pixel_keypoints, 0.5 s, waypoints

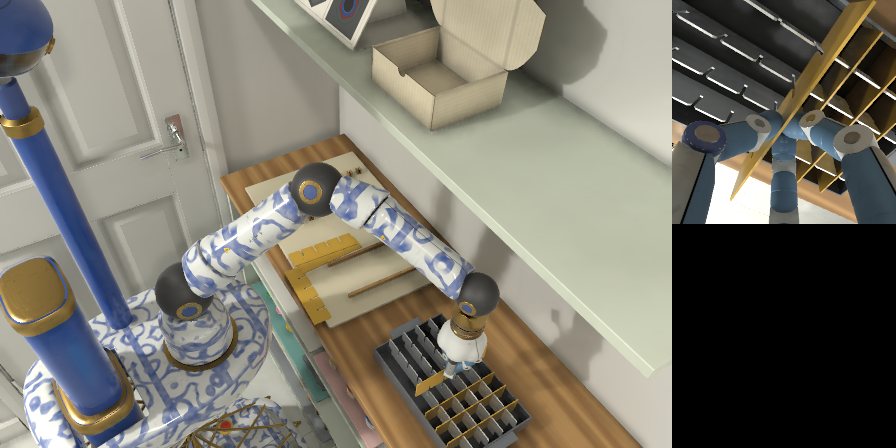R 236 286 1141, 0 67 74, 51 64 -57, 0, tips 0 -9 146, 5 3 146, -6 3 146. Base. Camera 1126, -1 -70 -72

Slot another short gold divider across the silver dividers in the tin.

R626670506611707509620723505t500516491i483489487m519489486 B500500500
